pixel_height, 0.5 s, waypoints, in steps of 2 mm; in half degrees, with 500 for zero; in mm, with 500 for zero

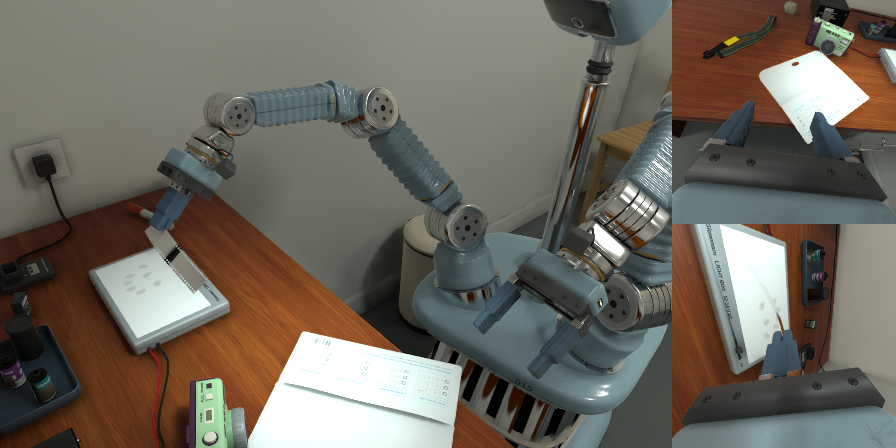R -302 490 761, -51 65 -56, -44 -76 -49, 2. L 217 492 480, -69 57 -44, -54 0 84, 79. Camera 1354, 0 54 84, 100 1 0

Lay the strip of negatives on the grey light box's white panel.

R128250410500501501499 L509343431
